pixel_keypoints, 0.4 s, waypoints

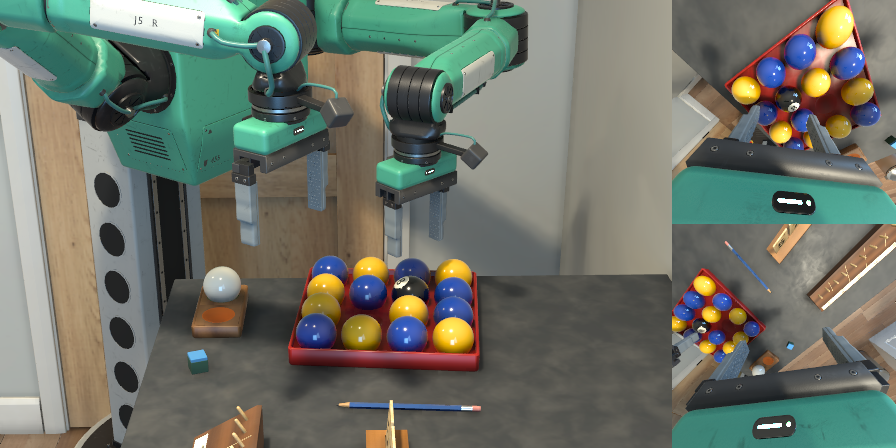R -58 -9 1269, 2 92 40, -59 33 -74, 110. L 111 21 1552, 1 91 40, -75 27 -60, 70. Camera 1571, -2 -92 -40

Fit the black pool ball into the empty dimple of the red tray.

R444336500482460500411515500 L574466514549597514596570512
